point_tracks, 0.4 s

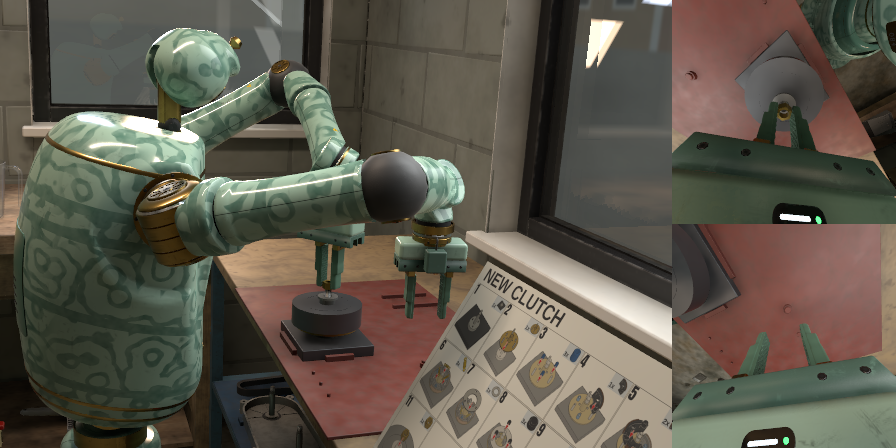R 149 143 1367, -6 97 24, 99 2 13, 44. L -13 100 1455, -5 97 24, -84 -17 52, 18. Base. Camera 571, 5 -97 -24
0: (430.6, 239.5, 1.338)
1: (405.7, 308.9, 1.363)
2: (443.3, 309.3, 1.372)
10: (330.6, 213.3, 1.426)
11: (318.7, 277.2, 1.465)
12: (336.7, 281.6, 1.445)
base: (0.000, 0.000, 0.000)

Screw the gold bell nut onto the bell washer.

0: (430.6, 239.5, 1.338)
1: (405.8, 308.9, 1.363)
2: (443.1, 309.3, 1.372)
10: (329.9, 217.5, 1.429)
11: (320.2, 281.7, 1.465)
12: (333.7, 285.1, 1.450)
